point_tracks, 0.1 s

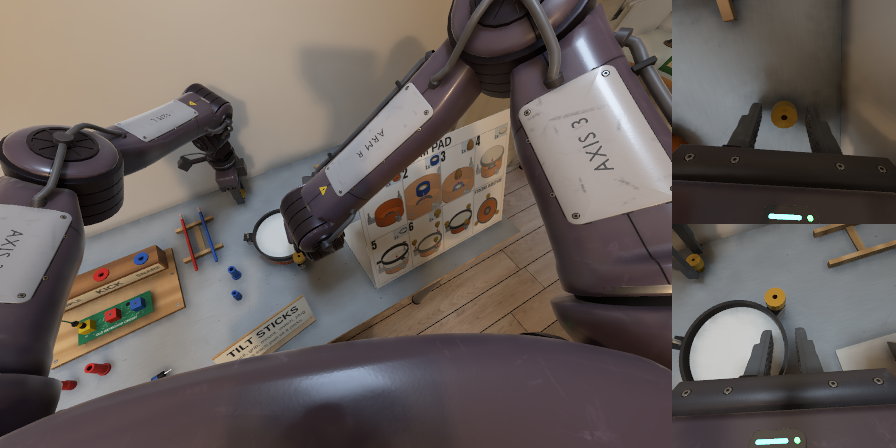R -68 -14 637, -20 -17 97, 96 -24 16, 24. L -280 -91 764, 1 53 85, -23 -83 52, 48. Base. Camera 1426, 0 -53 -85
0: (312.9, 226.3, 0.522)
1: (298.1, 219.5, 0.634)
2: (315.9, 215.3, 0.641)
10: (223.5, 161.6, 0.662)
11: (238.2, 182.9, 0.782)
12: (239.2, 200.8, 0.747)
base: (0.000, 0.000, 0.000)

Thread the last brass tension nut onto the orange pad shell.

0: (313.0, 226.2, 0.522)
1: (298.2, 219.5, 0.634)
2: (316.0, 215.2, 0.641)
10: (224.0, 162.1, 0.664)
11: (238.7, 183.2, 0.784)
12: (239.6, 201.1, 0.749)
